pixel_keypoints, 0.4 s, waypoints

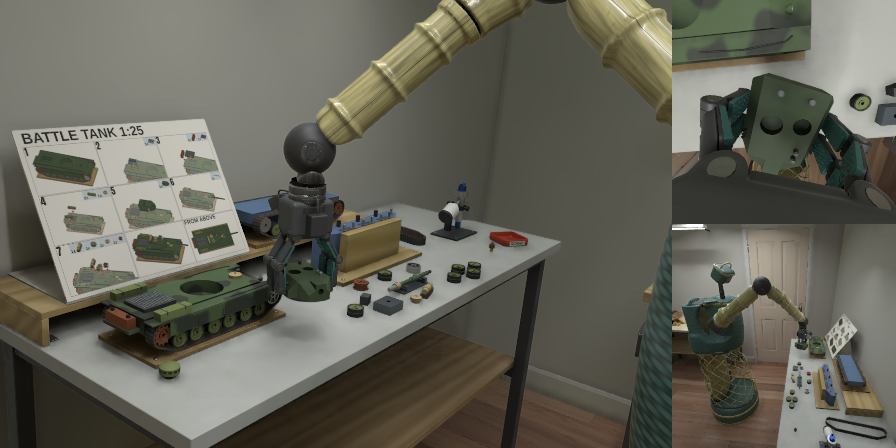R -59 98 1176, -7 96 27, 86 -8 51, 87. Camera 512, 7 -96 -26

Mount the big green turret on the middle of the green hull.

R445471496424581484460560508
